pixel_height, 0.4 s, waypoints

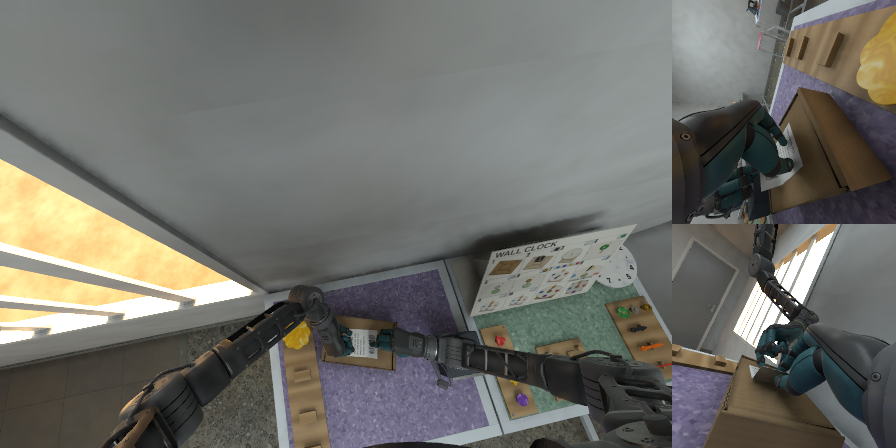R 113 898 -26, -75 66 4, -63 -73 27, 0, tips 16 38 124, 18 52 125, 6 45 63, -10 43 56. L 36 913 -15, 61 79 3, -5 0 100, 11, tips 12 -29 124, 15 -66 125, 6 -43 74, -10 -40 66. Base. Head -11 69. Camera 989, 0 93 36, 100 0 0

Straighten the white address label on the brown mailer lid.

R374343092500500500520t499481500i498513500m500498508r500497508 L347340071500500501495t504495499i501505499m500500498r500500499 B500500500
